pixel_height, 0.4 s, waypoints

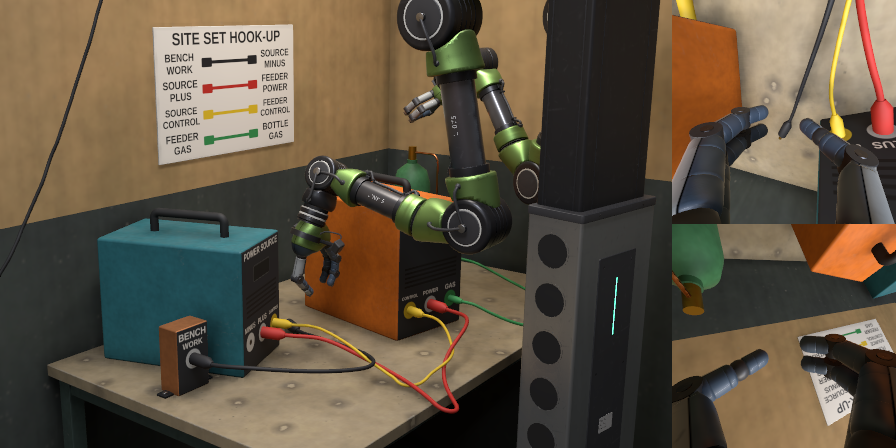R 187 277 2282, -80 59 12, -30 -22 -93, 31, tips 0 -24 129, 12 24 130, -12 24 130. L -37 567 1800, 12 95 27, -70 28 -66, 34, tips 0 26 145, 12 -25 146, -12 -25 147. Base. Camera 712, 0 24 97, 100 0 0

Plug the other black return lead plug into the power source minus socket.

R408118435500500500500t500500500i500500500m500500500 L318283118508516515501t500499500i500500500m500500500
